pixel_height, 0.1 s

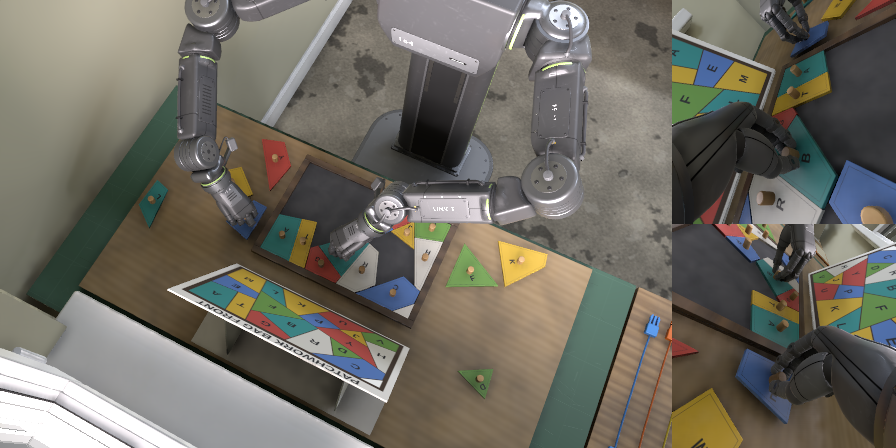R -220 1236 534, 0 100 0, 70 0 -71, 6, tips 13 29 104, 20 47 105, 5 49 106, -8 31 53, -18 33 46. L 2 1240 454, -1 100 -9, 96 3 28, 8, tips 13 -29 105, 20 -50 106, 5 -50 107, -8 -33 52, -18 -34 45. Base. Camera 1280, -1 92 38, 100 1 0

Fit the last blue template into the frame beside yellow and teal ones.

R251208071500520500494t501510497i499495498m500497499r500500500l500500500 L344248039500500500504t500502500i500497500m500497500r500499499l500500500 B500500500
